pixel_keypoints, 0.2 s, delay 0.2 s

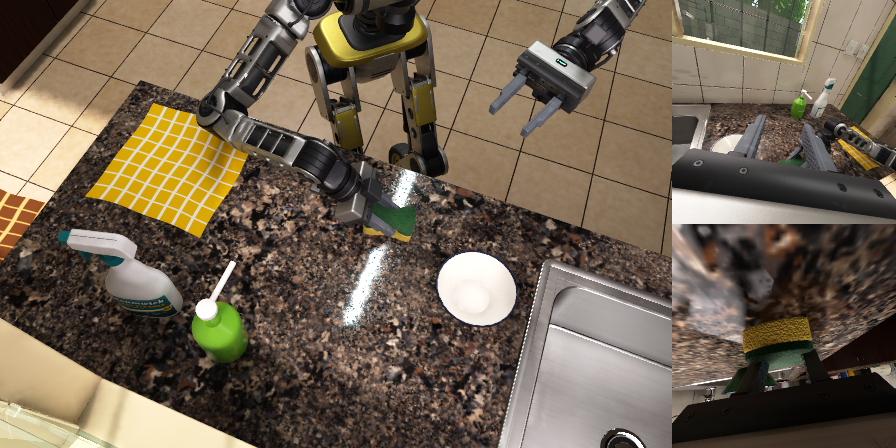R 105 -10 1054, 68 47 56, 21 -86 46, 42. L 270 -164 827, -71 68 -17, -69 -64 34, 50. Camera 947, 1 -47 -88

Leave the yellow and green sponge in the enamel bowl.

R537433444574507444581469442 L724265500
